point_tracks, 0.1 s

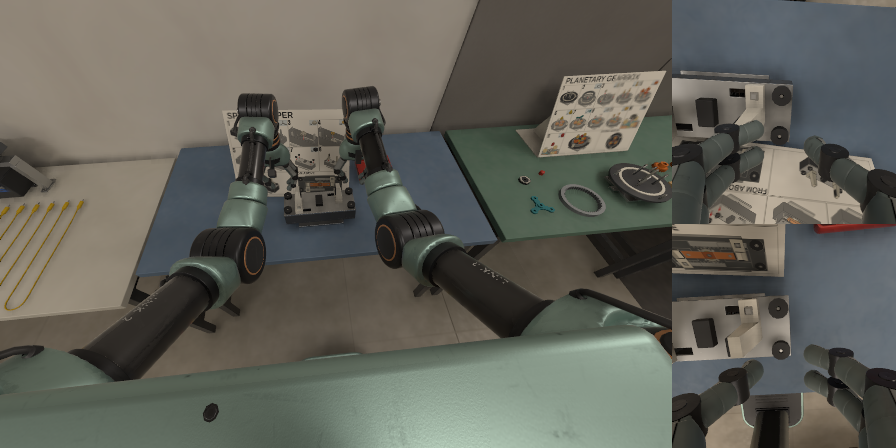R 54 -139 736, 0 54 84, 99 -9 5, 32, tips 0 -25 146, 12 24 147, -12 24 147. L -165 -119 723, 1 54 84, -99 9 -5, 32, tips 0 25 145, 12 -24 147, -12 -24 146. Base. Camera 1530, 0 -54 -84
0: (355.4, 145.5, 0.635)
1: (344.2, 178.0, 0.735)
2: (361.2, 176.7, 0.738)
3: (0.000, -0.025, 0.146)
4: (0.012, 0.024, 0.147)
5: (-0.012, 0.024, 0.147)
10: (270.3, 151.6, 0.622)
11: (270.9, 183.9, 0.722)
12: (288.3, 182.4, 0.725)
13: (0.000, 0.025, 0.145)
14: (0.012, -0.024, 0.147)
15: (-0.012, -0.024, 0.146)
base: (0.000, 0.000, 0.000)

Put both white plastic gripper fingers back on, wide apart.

0: (367.7, 146.5, 0.631)
1: (354.7, 179.2, 0.731)
2: (371.9, 177.9, 0.734)
3: (0.000, -0.026, 0.145)
10: (258.2, 154.2, 0.616)
11: (260.0, 186.6, 0.715)
12: (277.7, 185.3, 0.718)
13: (0.000, 0.024, 0.145)
14: (0.012, -0.025, 0.147)
15: (-0.012, -0.023, 0.146)
